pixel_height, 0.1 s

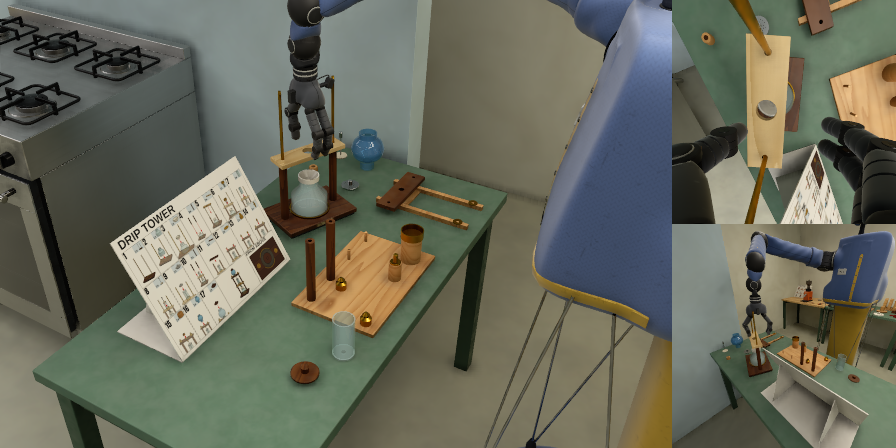R -72 884 1651, 1 100 1, 58 1 -81, 89, tips 0 -56 176, 15 55 178, -15 55 178. Base. Camera 1136, 0 57 82, 100 0 0

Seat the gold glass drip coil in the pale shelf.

R317149249500497500501t500499500i500500500m500500500
